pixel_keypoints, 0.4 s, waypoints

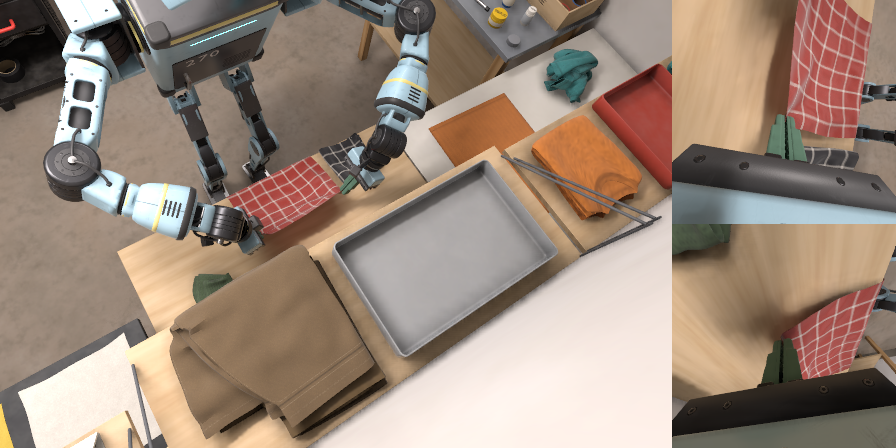R -209 33 1179, 18 16 97, -53 -82 23, 2. L 27 -99 1251, -50 52 70, -52 -82 23, 2. Base. Camera 1988, 10 -35 -93

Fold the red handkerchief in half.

R415536497433547498430541496 L542435498516470497519475498 B501500500
